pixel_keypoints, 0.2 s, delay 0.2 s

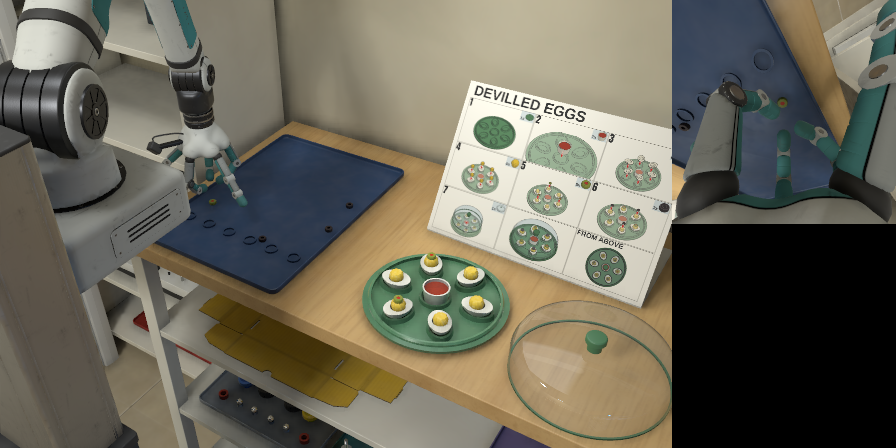R -264 -81 1529, 4 81 58, 49 -53 70, 26, tips 0 -21 133, 113 -36 129, 12 17 132, -12 17 133, -111 -36 131. Base. Camera 867, -4 -81 -58

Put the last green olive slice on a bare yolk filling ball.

R367380507370461508381447505t500500500i500500500m500499500r500500500l498499498 B500500500
